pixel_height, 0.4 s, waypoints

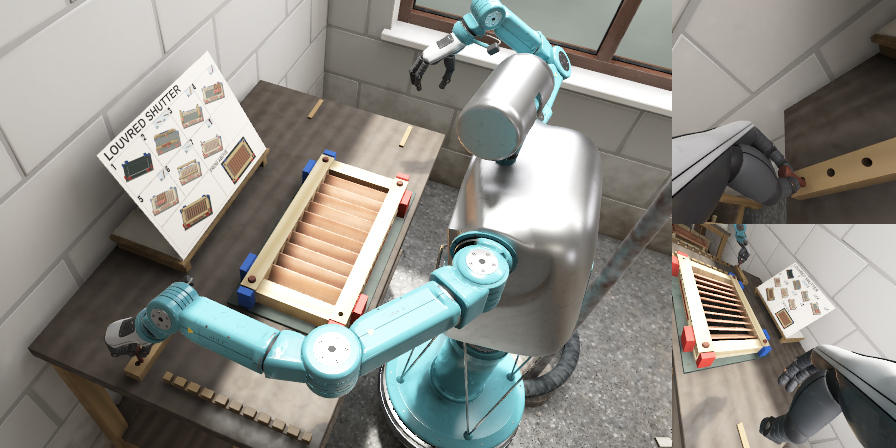R 303 806 1182, 0 100 0, -99 0 -14, 48, tips 15 15 124, 21 78 125, 4 78 125. L -326 979 482, -1 100 0, 100 1 3, 0, tips 15 -36 123, 16 -56 124, 6 -44 72. Base. Camera 1040, 5 76 65, 100 -7 0

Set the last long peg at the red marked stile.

R430084234t500499500i500500500m500500500 L187335087499548499500t501490497i502511496m500500495 B500500500
